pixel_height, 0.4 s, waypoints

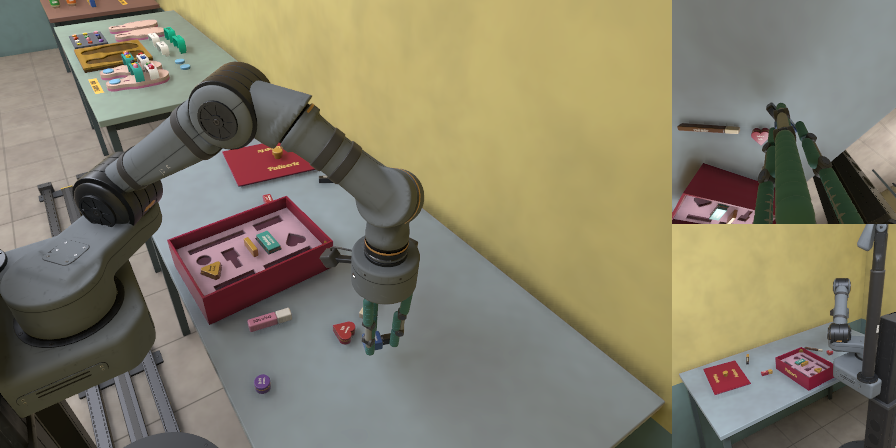R 75 659 506, 1 100 0, 36 -1 -93, 37. Base. Camera 755, 0 63 78, 100 0 0

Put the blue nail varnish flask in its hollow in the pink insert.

R311287116501557501494 B500500500
